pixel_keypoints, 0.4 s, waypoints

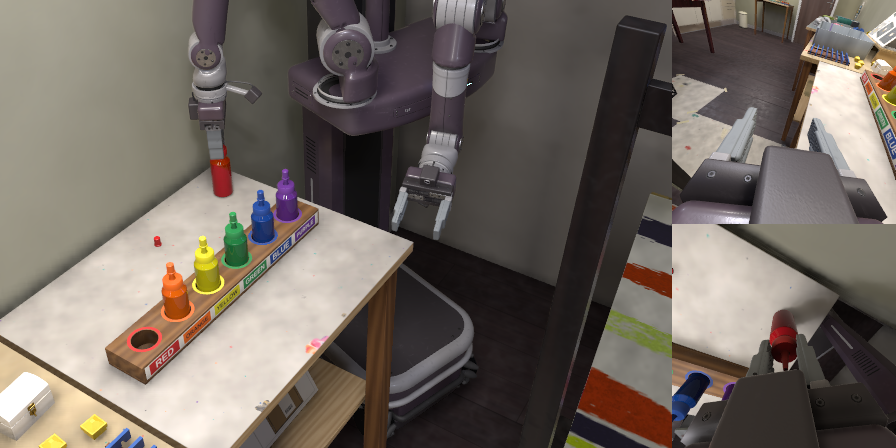R -249 -159 1633, 0 78 62, -7 -62 78, 32. L 150 4 1456, -31 77 -55, -95 -21 25, 68. Base. Camera 997, 0 -79 -62

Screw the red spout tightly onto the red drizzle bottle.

R376311503375392508391380497 L595431500556495500602509500 B500500500
